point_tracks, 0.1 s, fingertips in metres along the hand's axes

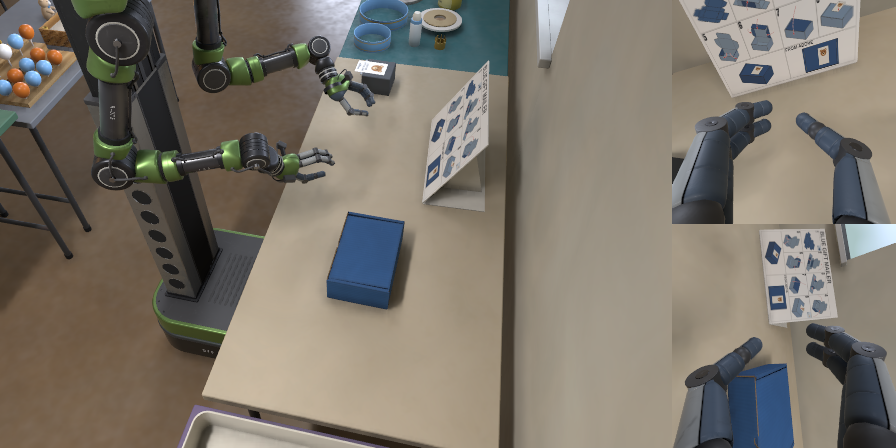R -33 -161 1532, 89 -7 45, 35 -53 -77, 48, tips 0 -33 146, 12 32 146, -12 32 146. L 100 -380 1756, 82 50 27, -39 84 -37, 26, tips 0 22 145, 12 -21 146, -12 -21 146. Base. Camera 1243, -1 -66 -75
0: (283.9, 166.9, 1.477)
1: (319.4, 173.2, 1.558)
2: (327.5, 158.4, 1.505)
3 thumb: (0.000, -0.033, 0.146)
4 index: (0.012, 0.032, 0.146)
5 middle: (-0.012, 0.032, 0.146)
10: (335.3, 85.1, 1.724)
11: (363.1, 111.5, 1.748)
12: (368.4, 100.6, 1.765)
13 thumb: (0.000, 0.022, 0.145)
14 index: (0.012, -0.021, 0.146)
15 middle: (-0.012, -0.021, 0.146)
base: (0.000, 0.000, 0.000)

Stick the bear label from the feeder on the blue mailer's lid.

0: (283.9, 166.8, 1.477)
1: (319.4, 173.2, 1.558)
2: (327.5, 158.3, 1.505)
3 thumb: (0.000, -0.034, 0.146)
10: (327.4, 78.2, 1.781)
11: (358.1, 99.3, 1.803)
12: (362.8, 86.3, 1.808)
13 thumb: (0.000, 0.023, 0.146)
14 index: (0.012, -0.022, 0.146)
15 middle: (-0.012, -0.022, 0.146)
